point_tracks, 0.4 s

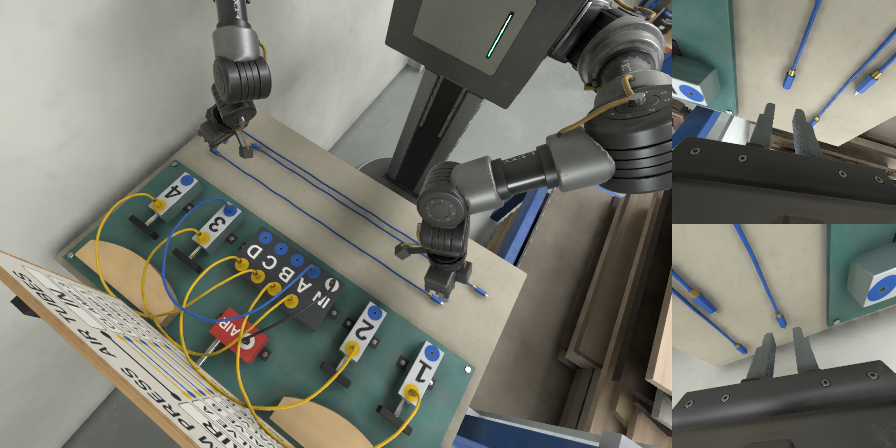R -300 -209 840, -46 18 87, -62 63 -46, 24. L 242 145 716, 26 64 72, 51 -73 46, 24. Base. Camera 768, 7 -42 -91
0: (225.7, 120.0, 0.736)
1: (224.2, 137.0, 0.851)
2: (210.8, 145.9, 0.830)
10: (445.1, 258.4, 0.630)
11: (449.8, 281.2, 0.726)
12: (442.5, 297.9, 0.706)
base: (0.000, 0.000, 0.000)

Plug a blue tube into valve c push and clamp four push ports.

0: (216.4, 121.6, 0.760)
1: (213.2, 132.5, 0.871)
2: (201.8, 143.3, 0.854)
10: (436.1, 263.2, 0.648)
11: (449.1, 286.2, 0.737)
12: (439.8, 302.2, 0.720)
